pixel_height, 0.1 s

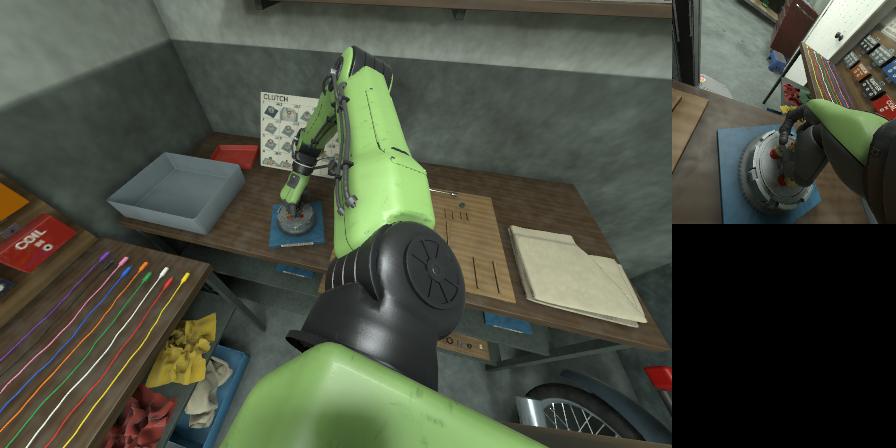R -123 567 496, 0 100 4, -58 4 -81, 0, tips 12 37 106, 24 54 108, 6 44 70, -10 42 62. Base. Head -66 52. Camera 661, 0 79 61, 100 0 0

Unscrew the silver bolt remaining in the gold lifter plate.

R299210093500500500500t496499500i504502500m500500500r500500500 B500500500
